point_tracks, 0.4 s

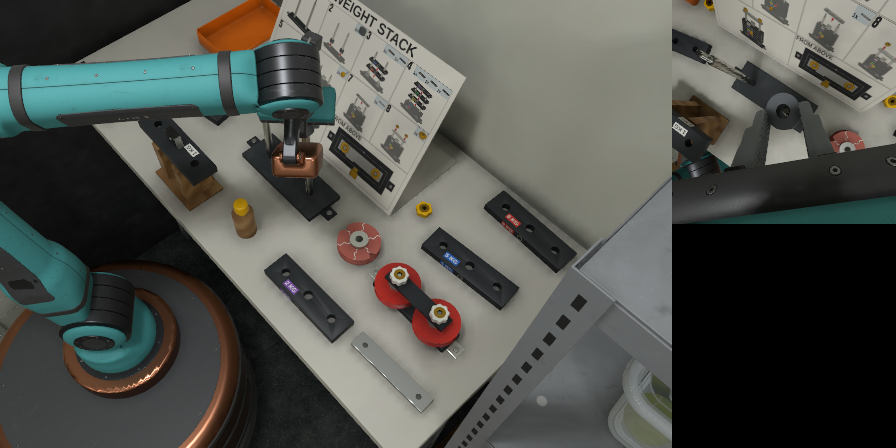R -54 -168 1001, 3 6 100, 100 5 -3, 32. Camera 1001, 0 -52 -85
0: (294.7, 100.1, 0.881)
1: (285.7, 118.6, 1.002)
2: (317.7, 120.0, 1.000)

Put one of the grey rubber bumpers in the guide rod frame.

0: (295.6, 119.4, 0.903)
1: (288.3, 130.2, 1.024)
2: (317.4, 131.3, 1.022)
